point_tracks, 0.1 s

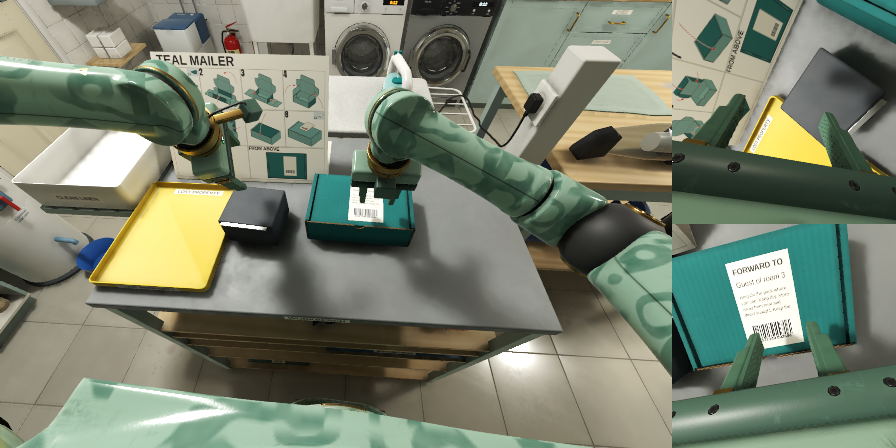R 84 -54 544, 1 38 92, 100 7 -4, 47. L -194 -116 519, 5 11 99, 18 98 -12, 80. Base. Head 6 53. Camera 526, 0 -60 -80
0: (386.1, 161.3, 0.433)
1: (359.7, 195.3, 0.546)
2: (392.8, 197.4, 0.543)
10: (201.4, 136.3, 0.400)
11: (238.7, 187.7, 0.513)
12: (231.4, 138.6, 0.525)
base: (0.000, 0.000, 0.000)
head: (0.112, 0.930)

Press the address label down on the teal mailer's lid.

0: (418.4, 151.5, 0.412)
1: (382.7, 189.0, 0.524)
2: (420.1, 191.3, 0.522)
10: (201.8, 136.3, 0.400)
11: (239.0, 187.7, 0.513)
12: (231.6, 138.6, 0.525)
